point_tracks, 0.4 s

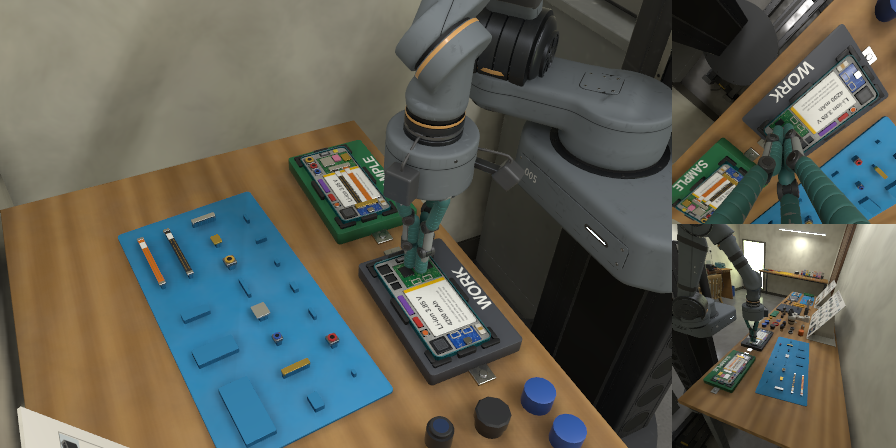R 104 45 858, 0 74 67, 41 61 -67, 2. Base. Camera 648, 0 -74 -67
0: (425.4, 184.9, 0.777)
1: (412.5, 252.9, 0.865)
2: (421.0, 264.1, 0.850)
base: (0.000, 0.000, 0.000)

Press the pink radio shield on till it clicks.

0: (425.3, 179.1, 0.771)
1: (412.9, 248.4, 0.859)
2: (420.8, 258.9, 0.845)
